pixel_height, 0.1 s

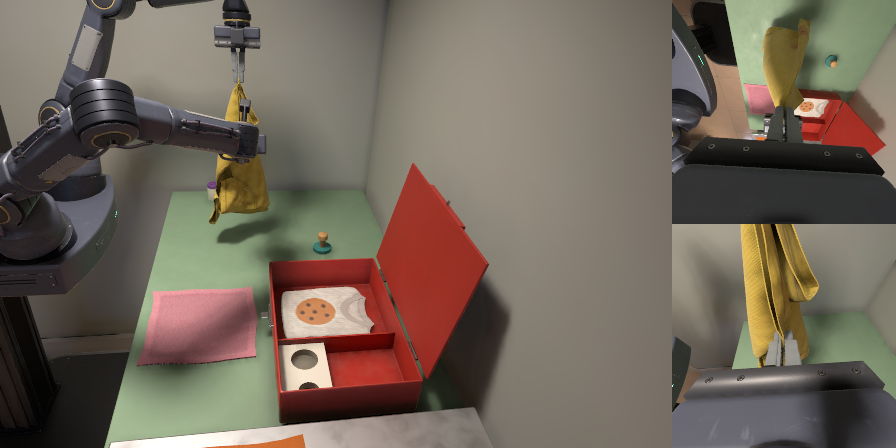R -208 482 1182, -15 42 89, 99 0 17, 3. L -226 321 1246, 5 97 -26, 99 0 16, 3. Base. Camera 815, 4 51 86, 100 -7 0

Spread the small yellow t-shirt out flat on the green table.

R242145334499500499502 L237077494499500499499 B500500500
